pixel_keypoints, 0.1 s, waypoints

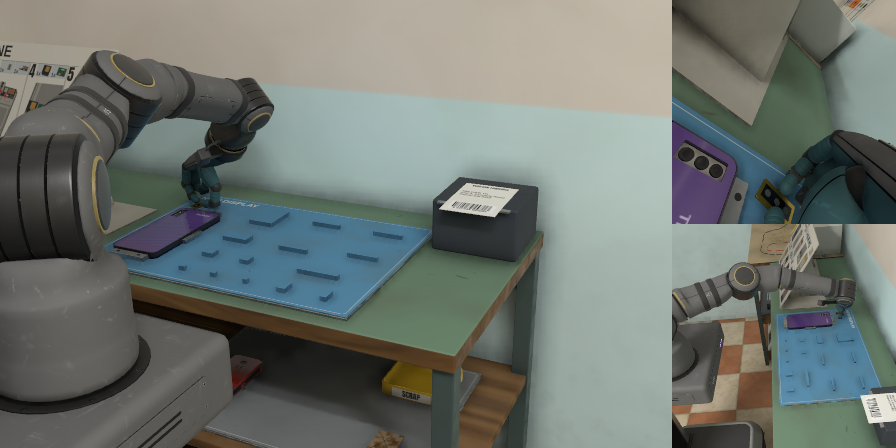R -218 -29 1335, -2 91 40, -71 -30 64, 7, tips 14 24 90, 15 50 92, 5 37 62. Base. Camera 1278, -3 -93 -36

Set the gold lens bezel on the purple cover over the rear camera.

R361367500369475502362470499t501505499i500496497m500500495 B499500500
